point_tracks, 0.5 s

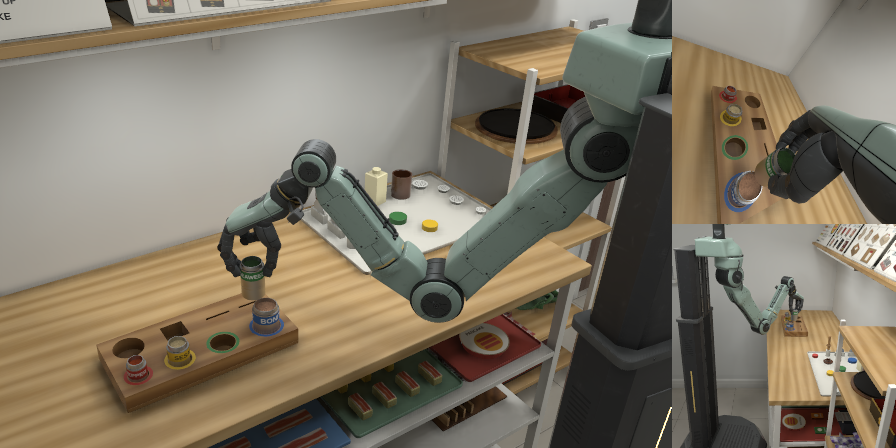R -166 85 1333, -1 86 51, -98 -11 16, 40, tips 19 25 149, 31 83 150, 8 84 149, -13 51 67. Base. Camera 928, 2 -86 -51
0: (247.2, 213.2, 1.272)
1: (265.2, 267.8, 1.329)
2: (236.0, 264.2, 1.338)
3: (0.019, 0.025, 0.149)
4: (0.031, 0.083, 0.150)
5: (0.008, 0.084, 0.149)
6: (-0.013, 0.051, 0.067)
base: (0.000, 0.000, 0.000)

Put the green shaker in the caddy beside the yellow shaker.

0: (213.1, 244.7, 1.226)
1: (229.5, 298.5, 1.287)
2: (206.0, 297.3, 1.288)
3: (0.021, 0.045, 0.144)
4: (0.030, 0.072, 0.147)
5: (0.008, 0.075, 0.147)
6: (-0.013, 0.051, 0.068)
